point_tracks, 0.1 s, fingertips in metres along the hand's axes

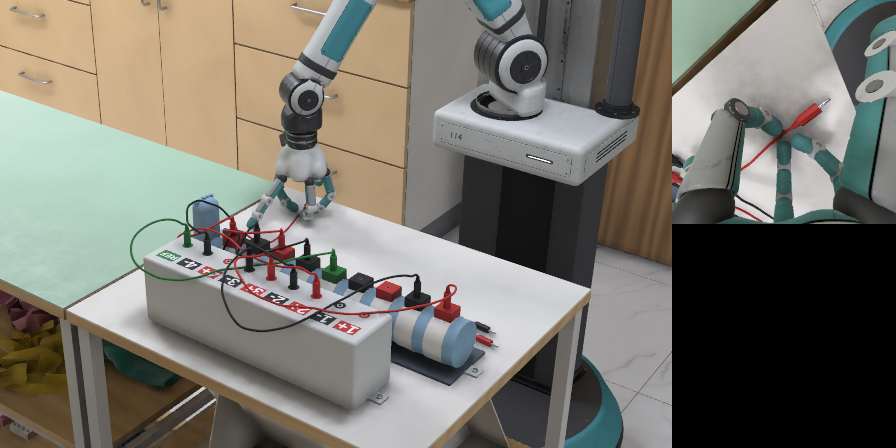R -68 -21 2198, -1 88 47, 83 27 -48, 17, tips 0 -17 133, 113 -37 129, 10 13 133, -10 13 133, -113 -36 129. Base. Camera 1006, 1 -89 -46
0: (300.6, 156.7, 2.142)
1: (292.8, 210.0, 2.207)
2: (308.4, 215.0, 2.189)
3 thumb: (0.000, -0.017, 0.133)
4 index: (0.113, -0.037, 0.129)
5 middle: (0.010, 0.013, 0.133)
6 ring: (-0.010, 0.013, 0.133)
7 little: (-0.113, -0.036, 0.129)
base: (0.000, 0.000, 0.000)

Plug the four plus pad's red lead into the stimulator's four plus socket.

0: (300.6, 158.2, 2.143)
1: (292.8, 211.3, 2.208)
2: (308.5, 216.4, 2.190)
5 middle: (0.010, 0.014, 0.133)
6 ring: (-0.010, 0.014, 0.133)
7 little: (-0.113, -0.037, 0.129)
